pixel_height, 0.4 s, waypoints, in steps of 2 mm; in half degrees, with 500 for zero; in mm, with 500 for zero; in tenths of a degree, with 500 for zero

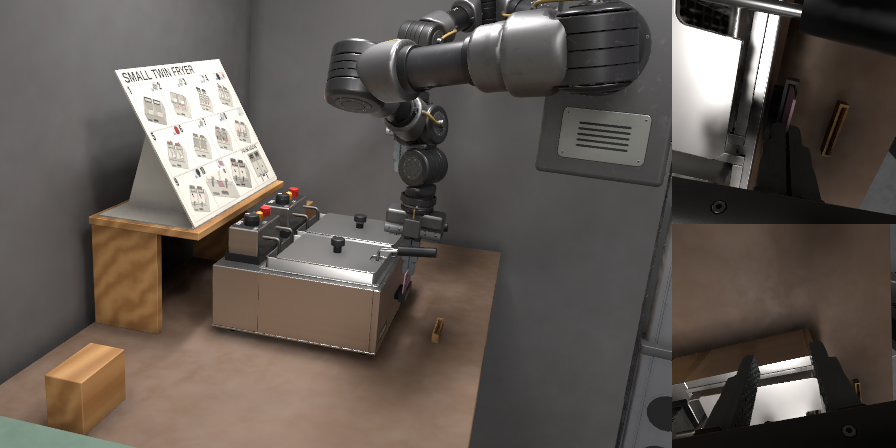R 187 331 1578, 0 100 0, 96 0 -28, 45. L 174 479 1318, -4 100 2, 96 5 -27, 1. Base. Camera 1378, 2 29 96, 100 -6 0

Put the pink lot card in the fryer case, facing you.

R408167523 L408267449500500500515 B500500500
